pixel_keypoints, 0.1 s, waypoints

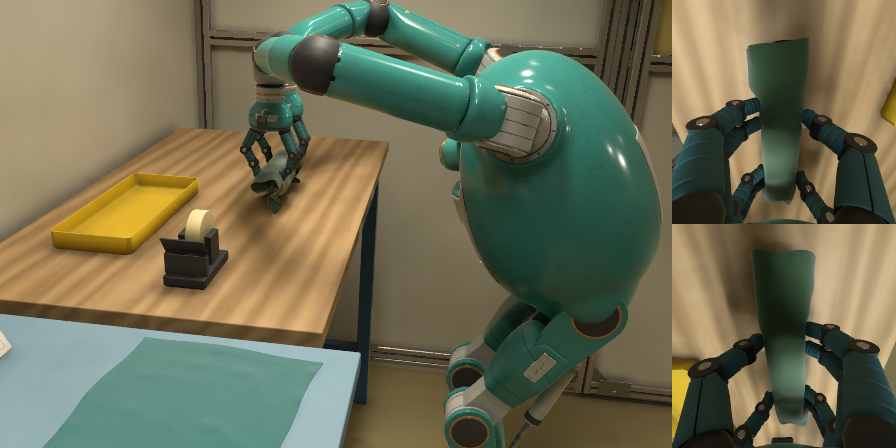R -119 -148 1572, -4 93 36, 98 10 -16, 39, tips 0 -29 145, 12 27 147, -12 27 146. L -138 -111 1479, -4 93 35, -98 -10 16, 39, tips 0 26 145, 12 -29 147, -12 -29 147. Base. Camera 1364, 3 -93 -36

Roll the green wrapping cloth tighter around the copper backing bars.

R466334499456413498476415500t500525491i500480494m500480494 L456350502445433501465436503t500474489i500521494m500521494 B500500500
